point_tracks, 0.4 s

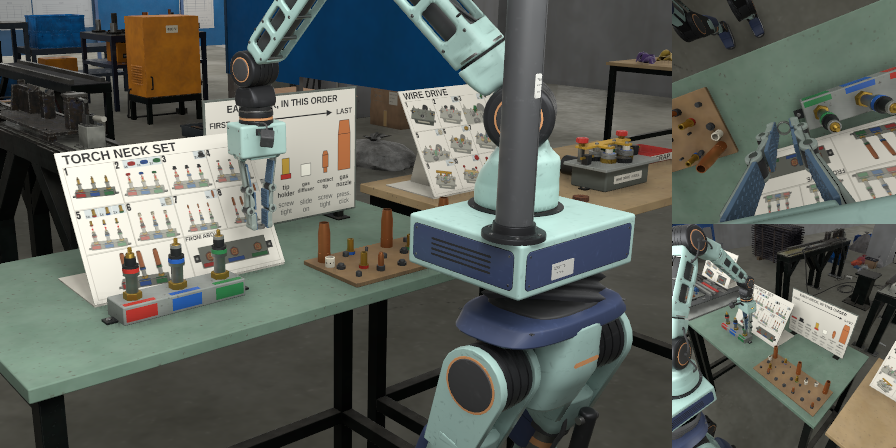R -146 -13 1631, 1 96 28, -83 16 -53, 19. Base. Camera 586, 0 -96 -28
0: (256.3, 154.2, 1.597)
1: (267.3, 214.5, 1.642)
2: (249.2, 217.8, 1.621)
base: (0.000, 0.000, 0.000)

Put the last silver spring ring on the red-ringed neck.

0: (196.0, 150.2, 1.532)
1: (203.9, 214.1, 1.571)
2: (193.9, 215.7, 1.561)
